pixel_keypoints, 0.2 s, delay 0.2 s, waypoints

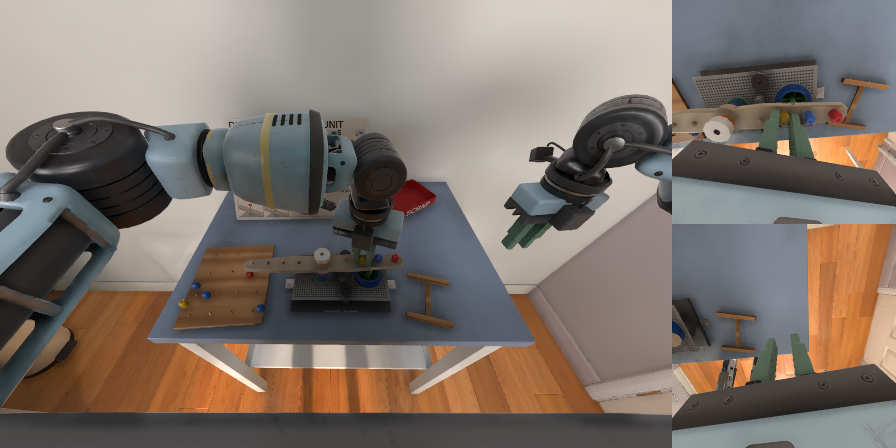R 342 32 422, 0 70 72, 99 -8 8, 21. L 55 66 457, 1 69 72, 95 23 -23, 14. Base. Head 0 46. Camera 489, 0 -69 -72

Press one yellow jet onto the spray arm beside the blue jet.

R726449498669525499689523500 L533486509536553506516544510 B501501499 E497495
